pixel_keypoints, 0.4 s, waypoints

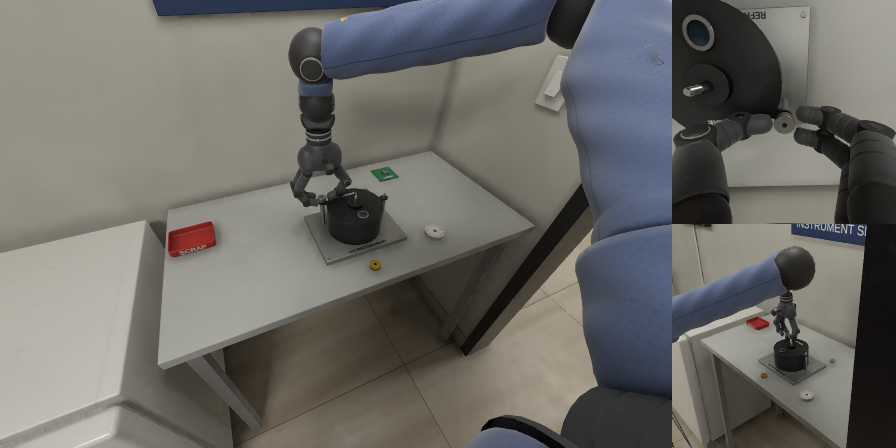R -39 -67 758, 1 74 68, -96 20 -21, 26, tips 0 -25 159, 15 23 160, -15 23 160. Base. Head -13 43. Camera 568, 0 -73 -68

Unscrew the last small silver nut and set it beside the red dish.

R483407499490466486480461513t500504500i500492500m500492500
